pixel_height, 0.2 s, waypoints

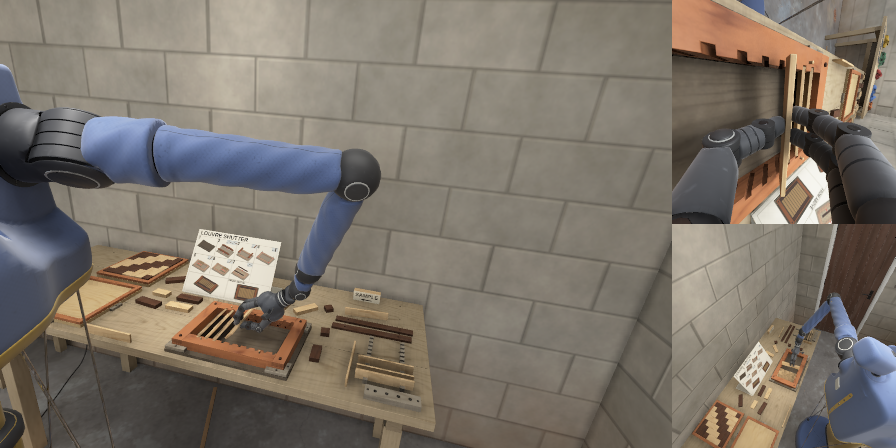R -277 706 974, -77 64 9, -62 -77 14, 1, tips 0 -9 175, 15 15 178, -15 15 178. Base. Camera 790, 3 29 96, 100 -9 0

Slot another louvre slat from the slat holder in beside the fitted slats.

R241322080501501501499t500513494i500487495m500487495 B500500500
